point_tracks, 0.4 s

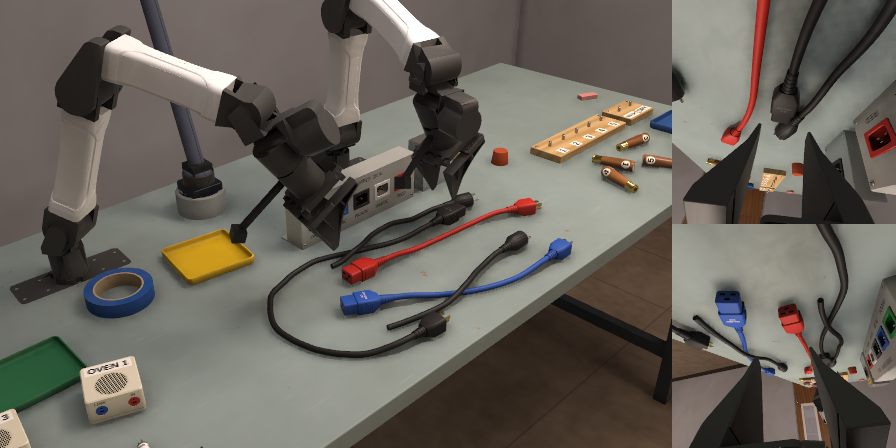R -19 21 1194, 57 55 61, -48 -38 79, 52. L 200 -66 1397, 36 62 70, -67 -35 66, 47. Camera 713, -3 -87 -49
0: (277.2, 193.0, 1.121)
1: (333.9, 245.4, 1.166)
2: (312.8, 227.6, 1.222)
10: (423.7, 143.2, 1.314)
11: (428.3, 182.0, 1.419)
12: (455.4, 193.4, 1.375)

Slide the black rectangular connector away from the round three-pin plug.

0: (314.3, 206.4, 1.148)
1: (364.8, 253.9, 1.207)
2: (337.5, 236.7, 1.257)
10: (423.8, 149.0, 1.319)
11: (428.7, 187.3, 1.424)
12: (455.6, 198.9, 1.380)
